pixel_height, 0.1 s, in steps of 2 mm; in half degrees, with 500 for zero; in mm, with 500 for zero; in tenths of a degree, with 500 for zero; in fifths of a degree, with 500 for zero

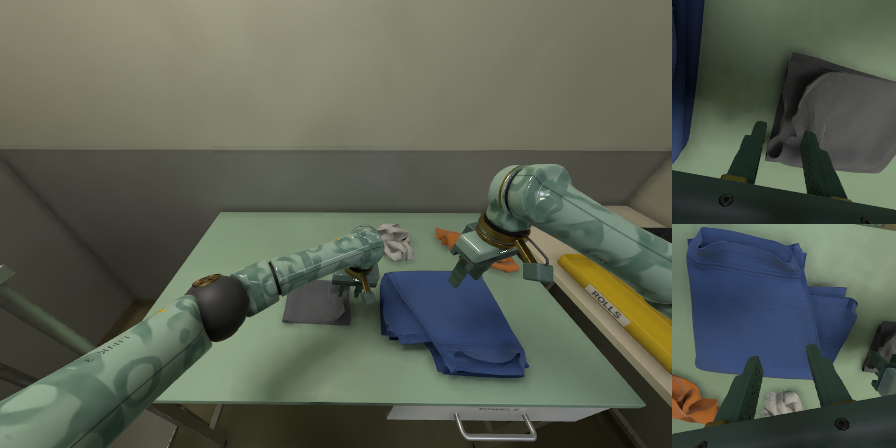R 266 369 296, -3 100 8, -94 0 -34, 44. L 35 534 375, -12 98 13, -99 -12 0, 34. Base. Head 0 38. Camera 1389, 0 62 79, 100 0 0

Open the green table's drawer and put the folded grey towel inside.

R464276510 L345286440497500497506 B500500500
